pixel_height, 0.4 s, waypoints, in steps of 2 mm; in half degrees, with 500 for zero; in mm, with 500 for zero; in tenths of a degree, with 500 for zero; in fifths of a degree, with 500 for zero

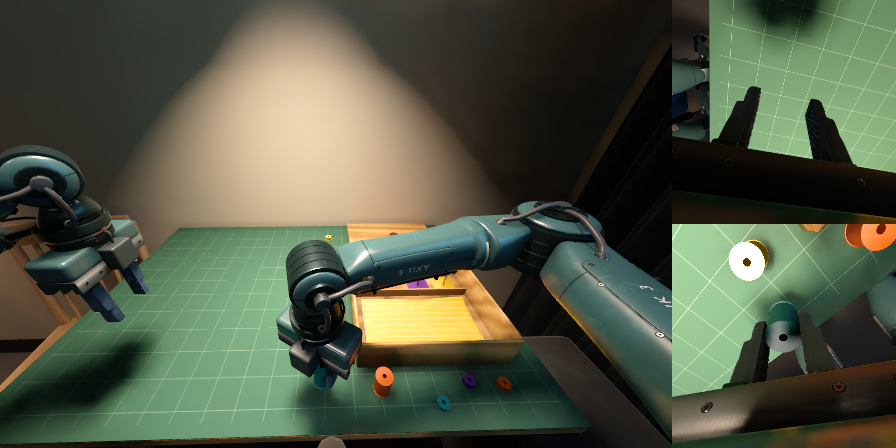R -24 386 186, 0 100 0, 87 0 -49, 28. L -340 294 249, 0 100 -1, -3 1 100, 44. Base. Head -1 31. Camera 1260, 0 52 86, 100 0 0

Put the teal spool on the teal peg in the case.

R331326463500500500495 L126299483 B500500500
